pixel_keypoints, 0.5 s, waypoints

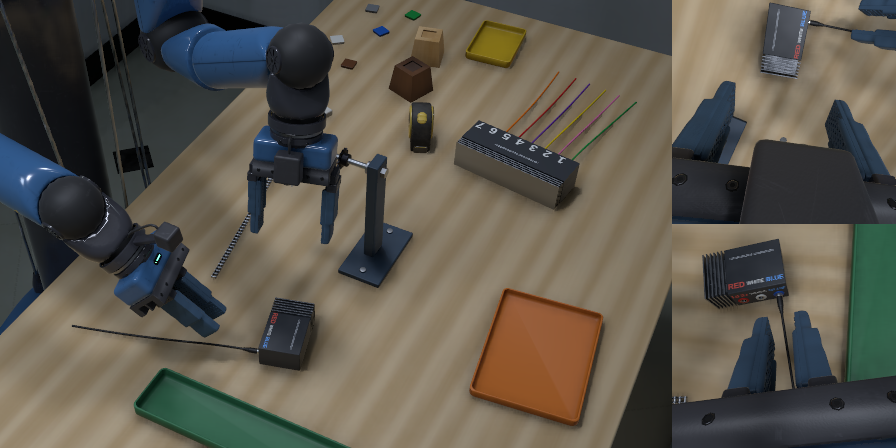R -162 119 1250, 68 62 39, -21 67 -71, 20. L -55 2 1238, -6 88 47, -98 -15 14, 80. Base. Camera 1025, 1 -72 -69

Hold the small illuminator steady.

R321570511 L461392510418511510495529510 B500500500
